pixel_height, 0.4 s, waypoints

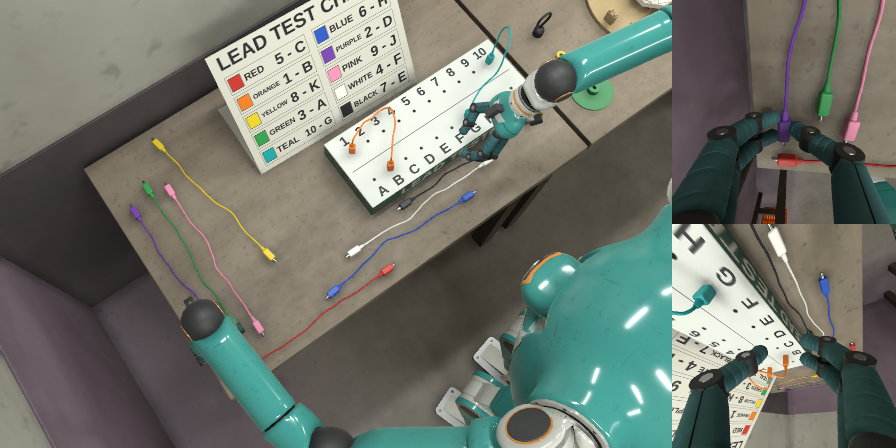R 262 1217 585, -49 87 -8, 15 0 -99, 35, tips 0 -27 145, 12 26 147, -12 26 147. L -235 1320 188, -4 100 -4, 82 5 57, 9, tips 0 13 144, 12 -12 146, -12 -12 146. Base. Camera 1351, 0 95 32, 100 0 0

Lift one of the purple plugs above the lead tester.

R468140135500500499499t500500500i500500500m500499500 L209333106523502513491t500487494i500511495m500510496 B500500500
